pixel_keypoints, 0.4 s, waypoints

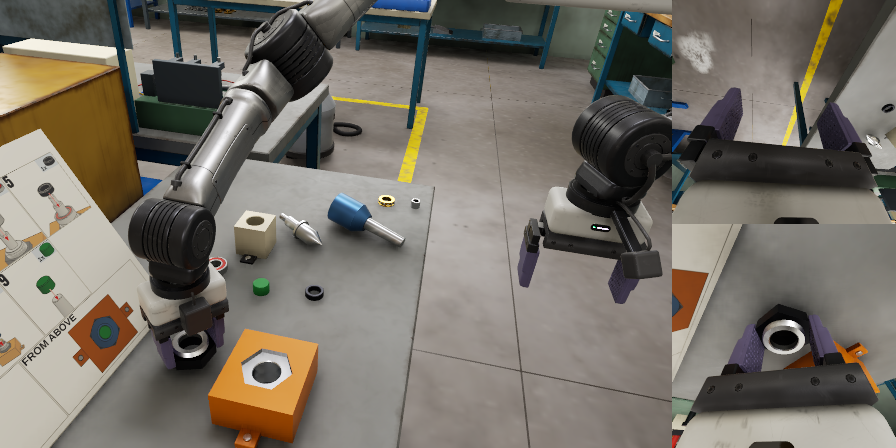R -193 157 655, -5 85 53, 80 -29 52, 56. L 277 63 581, -4 84 53, -97 -16 17, 94. Camera 1319, 4 -85 -53

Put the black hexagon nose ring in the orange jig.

R365510403347644421400622405 L766445499
